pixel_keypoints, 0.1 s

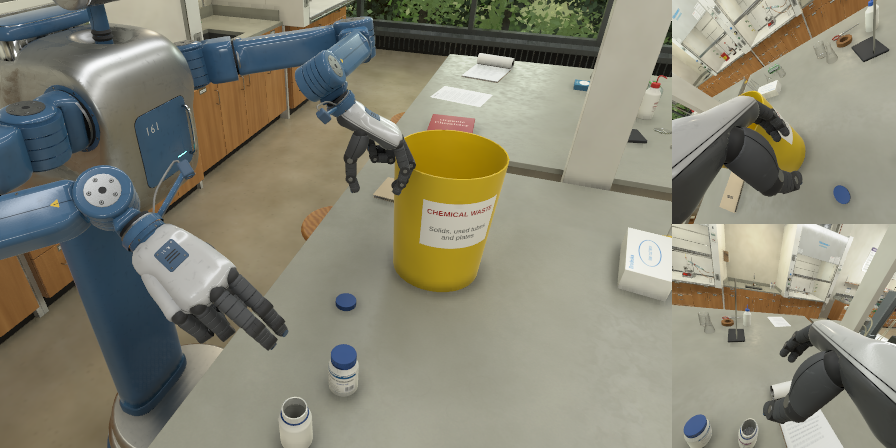R -127 144 763, 47 67 58, 58 25 -77, 94, tips 22 9 177, 33 124 178, 9 124 178, -14 57 94, -30 55 85. L 92 -91 1137, 0 83 55, -100 1 -2, 74, tips 22 -19 177, 33 -114 178, 9 -115 178, -14 -57 94, -30 -56 85. Camera 1875, 0 -83 -56

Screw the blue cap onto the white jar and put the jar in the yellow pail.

R369603538410640533434693522t500500500i500500500m500500500r500500499l500500500 L533393515509463513552461517t500502500i500499500m500499500r500500501l500500500
